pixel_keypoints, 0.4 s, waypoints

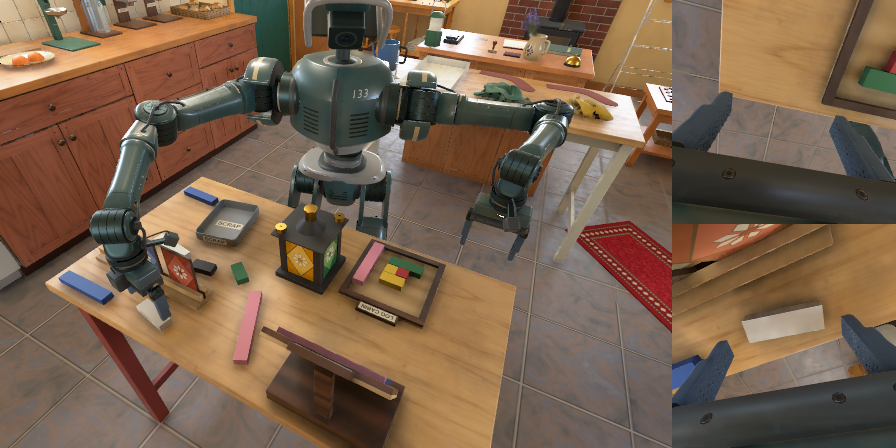R -406 165 794, -4 77 64, 81 40 -43, 106. L 347 51 843, -4 77 64, -89 -32 33, 96. Base. Camera 1510, 3 -76 -64

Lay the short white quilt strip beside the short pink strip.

R300573529301606526333649527 L666470500
